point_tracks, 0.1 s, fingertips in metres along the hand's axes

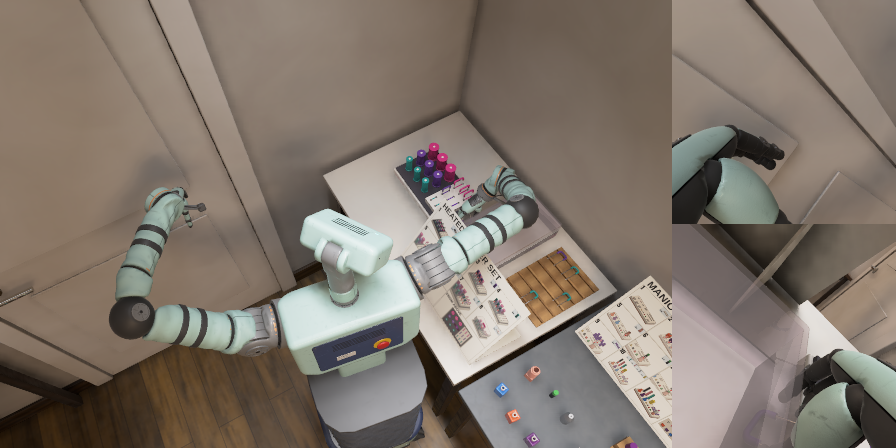R 457 -20 1797, 6 50 86, -95 28 -10, 29, tips 13 11 105, 13 68 105, 5 37 63. L -419 -40 1448, 8 49 87, 31 81 -49, 81, tips 13 10 103, 18 -89 104, 3 -90 105. Base. Camera 1617, -8 -49 -87
0: (472.0, 198.6, 1.693)
1: (472.8, 215.3, 1.799)
2: (459.8, 219.3, 1.795)
3 thumb: (0.013, 0.011, 0.105)
4 index: (0.013, 0.068, 0.105)
5 middle: (0.005, 0.037, 0.063)
10: (170.7, 185.1, 1.344)
11: (189.0, 223.4, 1.424)
12: (182.8, 194.7, 1.473)
13 thumb: (0.013, 0.010, 0.103)
14 index: (0.018, -0.089, 0.104)
15 middle: (0.003, -0.090, 0.105)
base: (0.000, 0.000, 0.000)

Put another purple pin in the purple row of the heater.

0: (471.7, 199.4, 1.697)
1: (472.5, 215.9, 1.803)
2: (459.5, 219.9, 1.799)
3 thumb: (0.013, 0.012, 0.105)
4 index: (0.013, 0.067, 0.105)
5 middle: (0.005, 0.037, 0.062)
10: (170.6, 185.1, 1.344)
11: (189.0, 223.4, 1.424)
12: (182.8, 194.7, 1.473)
